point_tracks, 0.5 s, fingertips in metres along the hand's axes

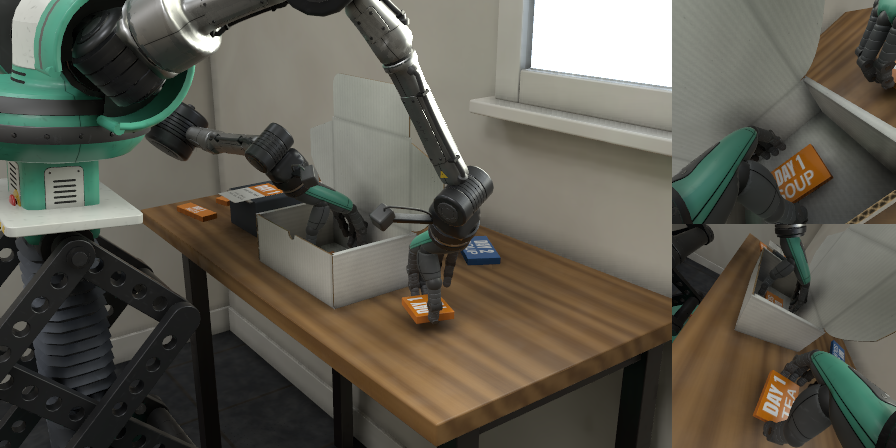R 133 115 1122, 2 94 34, -17 -33 93, 63, tips 16 8 125, 21 86 125, 4 87 126, -13 89 122, -27 83 109. L -1 49 1304, 3 94 33, -87 18 -45, 80, tips 15 1 125, 21 -94 125, 4 -93 126, -13 -94 122, -27 -93 107. Base. Camera 1298, -2 -94 -33
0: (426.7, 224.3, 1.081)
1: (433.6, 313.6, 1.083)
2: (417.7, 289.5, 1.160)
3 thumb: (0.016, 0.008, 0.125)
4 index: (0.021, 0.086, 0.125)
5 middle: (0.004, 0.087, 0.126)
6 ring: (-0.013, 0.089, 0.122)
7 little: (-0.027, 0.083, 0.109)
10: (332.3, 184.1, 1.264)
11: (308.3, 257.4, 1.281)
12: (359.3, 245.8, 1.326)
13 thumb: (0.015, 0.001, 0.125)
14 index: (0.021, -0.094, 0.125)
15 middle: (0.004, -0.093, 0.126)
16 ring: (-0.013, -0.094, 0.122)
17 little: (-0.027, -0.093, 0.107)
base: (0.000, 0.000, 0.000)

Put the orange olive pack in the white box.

0: (388.3, 163.4, 1.099)
1: (395.8, 249.3, 1.109)
2: (381.5, 233.1, 1.172)
3 thumb: (0.016, 0.020, 0.124)
4 index: (0.021, 0.079, 0.125)
5 middle: (0.004, 0.084, 0.125)
6 ring: (-0.012, 0.088, 0.122)
7 little: (-0.028, 0.084, 0.109)
10: (300.3, 132.5, 1.297)
11: (279.8, 206.5, 1.306)
12: (327.2, 193.3, 1.367)
13 thumb: (0.015, 0.003, 0.125)
14 index: (0.021, -0.096, 0.125)
15 middle: (0.004, -0.096, 0.126)
16 ring: (-0.013, -0.096, 0.122)
17 little: (-0.027, -0.095, 0.106)
